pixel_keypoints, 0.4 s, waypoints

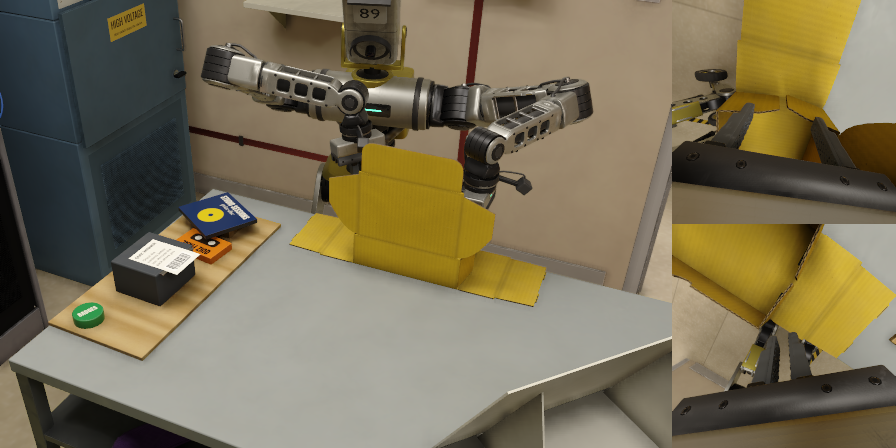R 59 -80 1681, 12 89 45, -92 26 -28, 13. L 279 29 1550, -2 85 52, -41 47 -78, 73. Camera 933, 1 -84 -54

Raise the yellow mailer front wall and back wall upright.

R483396500490472497478472503 L641450503628545502642508505
